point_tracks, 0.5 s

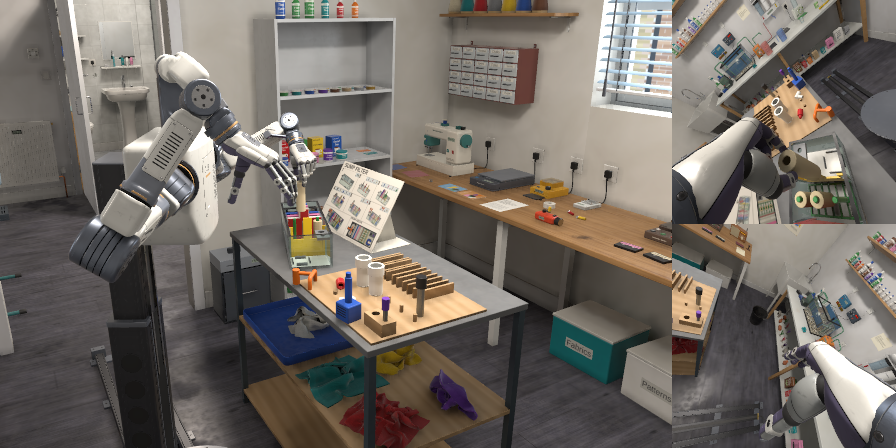R -148 -52 1210, 1 95 33, 100 -1 0, 96, tips 15 -12 123, 21 106 124, 4 106 125, -13 107 122, -28 104 102. L -127 -152 2200, 1 95 32, -51 -26 82, 16, tips 15 -25 124, 16 -68 125, 6 -45 63, -10 -43 56, -22 -42 51. Base. Camera 869, -1 -95 -33
0: (257.8, 137.2, 1.170)
1: (231.5, 197.2, 1.210)
2: (289.8, 196.8, 1.210)
3: (0.015, -0.012, 0.123)
4: (0.021, 0.106, 0.124)
5: (0.004, 0.106, 0.125)
6: (-0.013, 0.107, 0.122)
7: (-0.028, 0.104, 0.102)
10: (299.0, 148.4, 2.162)
11: (297.7, 180.1, 2.215)
12: (302.4, 182.2, 2.186)
13: (0.015, -0.025, 0.124)
14: (0.016, -0.068, 0.125)
15: (0.006, -0.045, 0.063)
16: (-0.010, -0.043, 0.056)
17: (-0.022, -0.042, 0.051)
base: (0.000, 0.000, 0.000)

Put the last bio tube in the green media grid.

0: (257.8, 137.1, 1.170)
1: (231.5, 197.1, 1.210)
2: (289.8, 196.7, 1.210)
10: (291.4, 155.4, 2.213)
11: (291.5, 186.6, 2.261)
12: (293.5, 188.0, 2.243)
13: (0.016, -0.041, 0.120)
14: (0.017, -0.052, 0.120)
15: (0.006, -0.044, 0.063)
16: (-0.010, -0.044, 0.055)
